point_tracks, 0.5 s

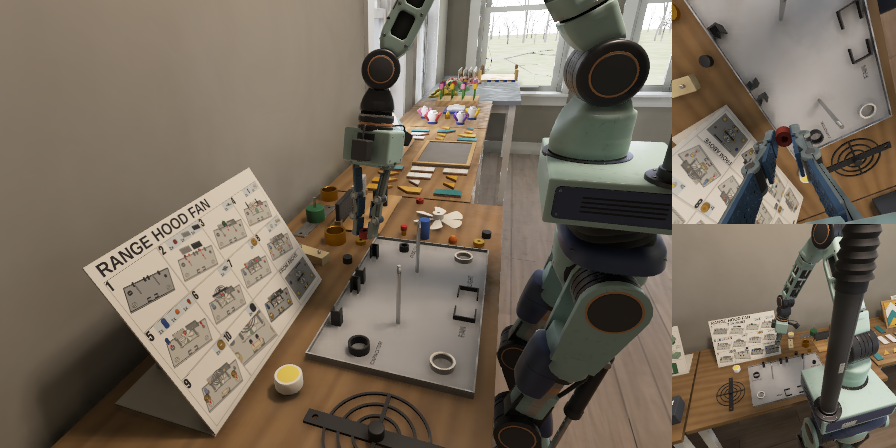R 57 3 799, -7 96 28, 82 22 -53, 20. Base. Camera 535, -5 -90 -44
0: (370.7, 162.2, 0.766)
1: (355.9, 222.4, 0.810)
2: (373.8, 227.0, 0.788)
base: (0.000, 0.000, 0.000)

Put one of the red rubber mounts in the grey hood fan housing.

0: (406.8, 180.9, 0.704)
1: (389.7, 245.3, 0.746)
2: (408.3, 250.3, 0.727)
